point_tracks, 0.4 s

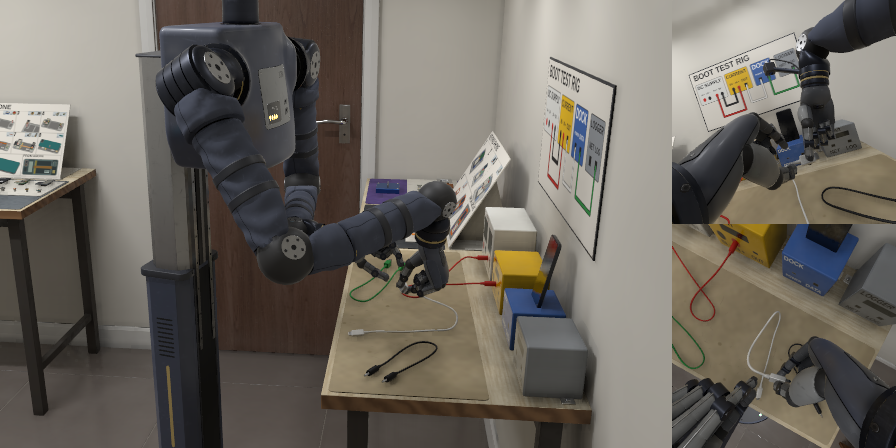R 140 126 1450, -63 56 54, 74 64 21, 0, tips 16 37 124, 17 56 125, 7 45 63, -10 43 56, -22 42 51. L 113 90 1480, 67 72 -16, -71 69 13, 14, tips 15 -26 124, 15 -67 125, 6 -43 74, -10 -40 66, -22 -39 60. Base. Camera 685, 1 -95 -30
0: (447.6, 253.7, 1.385)
1: (401.2, 282.6, 1.448)
2: (408.4, 288.8, 1.452)
3: (0.016, 0.037, 0.124)
4: (0.017, 0.056, 0.125)
5: (0.007, 0.045, 0.063)
6: (-0.010, 0.043, 0.056)
7: (-0.022, 0.042, 0.051)
10: (350.5, 224.7, 1.499)
11: (384.1, 272.7, 1.482)
12: (396.2, 261.2, 1.477)
13: (0.015, -0.026, 0.124)
14: (0.015, -0.067, 0.125)
15: (0.006, -0.043, 0.074)
16: (-0.010, -0.040, 0.066)
17: (-0.022, -0.039, 0.060)
base: (0.000, 0.000, 0.000)

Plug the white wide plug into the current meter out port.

0: (454.4, 253.6, 1.395)
1: (404.5, 281.4, 1.448)
2: (411.2, 287.8, 1.454)
3: (0.018, 0.043, 0.122)
4: (0.017, 0.050, 0.123)
7: (-0.022, 0.042, 0.052)
10: (350.3, 224.7, 1.499)
11: (383.8, 272.8, 1.483)
12: (396.0, 261.2, 1.478)
13: (0.016, -0.026, 0.124)
14: (0.015, -0.068, 0.125)
15: (0.006, -0.043, 0.075)
16: (-0.010, -0.041, 0.067)
17: (-0.021, -0.039, 0.060)
